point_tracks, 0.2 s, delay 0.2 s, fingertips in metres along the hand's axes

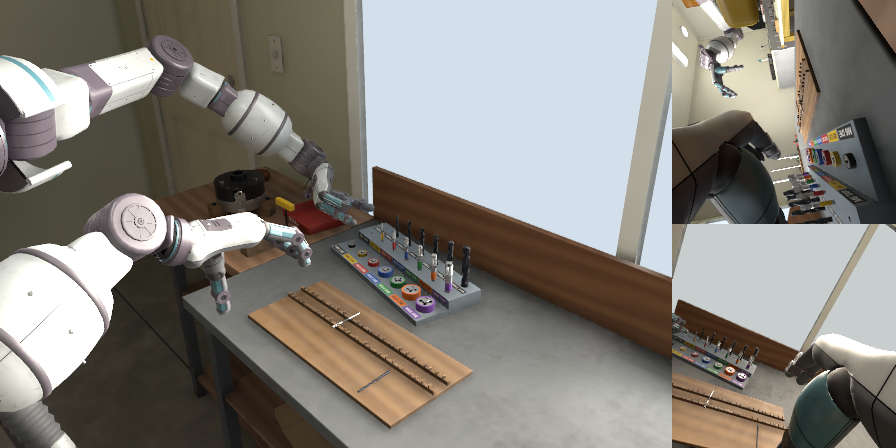R -119 86 996, 31 68 66, 81 -56 19, 119, tips 21 -14 152, 30 130 154, 6 130 154. L 58 -26 1601, 85 47 -21, 38 -28 88, 80, tips 22 12 152, 22 -123 155, 8 -54 93. Base. Camera 790, -5 -90 -44
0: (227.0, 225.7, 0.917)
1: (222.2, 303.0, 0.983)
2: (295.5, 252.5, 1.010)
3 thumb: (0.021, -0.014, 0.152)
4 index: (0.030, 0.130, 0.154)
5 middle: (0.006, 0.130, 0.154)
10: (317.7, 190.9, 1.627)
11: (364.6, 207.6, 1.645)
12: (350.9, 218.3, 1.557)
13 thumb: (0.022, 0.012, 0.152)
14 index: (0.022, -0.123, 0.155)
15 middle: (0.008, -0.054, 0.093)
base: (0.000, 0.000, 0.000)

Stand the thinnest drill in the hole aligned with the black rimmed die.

0: (227.3, 225.8, 0.917)
1: (222.6, 303.1, 0.983)
2: (295.8, 252.6, 1.009)
5 middle: (0.006, 0.130, 0.155)
10: (326.3, 196.4, 1.556)
11: (367.7, 226.1, 1.544)
12: (348.2, 235.4, 1.493)
13 thumb: (0.022, -0.010, 0.153)
14 index: (0.022, -0.109, 0.155)
